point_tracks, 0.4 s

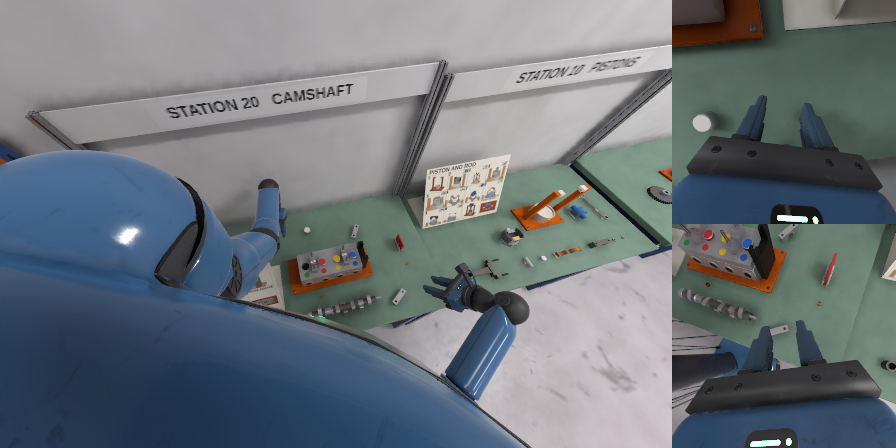R 313 199 733, -43 0 90, 73 -58 35, 35. L -260 42 995, -1 80 60, -100 -2 2, 48. Base. Camera 936, 0 -52 -85
0: (466.1, 294.2, 0.625)
1: (425.9, 289.5, 0.723)
2: (435.6, 278.2, 0.742)
10: (272.2, 209.8, 0.923)
11: (269.0, 232.2, 0.996)
12: (284.1, 232.6, 0.995)
base: (0.000, 0.000, 0.000)

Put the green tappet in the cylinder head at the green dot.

0: (466.0, 294.1, 0.625)
1: (425.8, 289.4, 0.723)
2: (435.5, 278.1, 0.743)
10: (277.0, 205.5, 0.933)
11: (270.0, 221.2, 1.024)
12: (279.2, 230.2, 1.000)
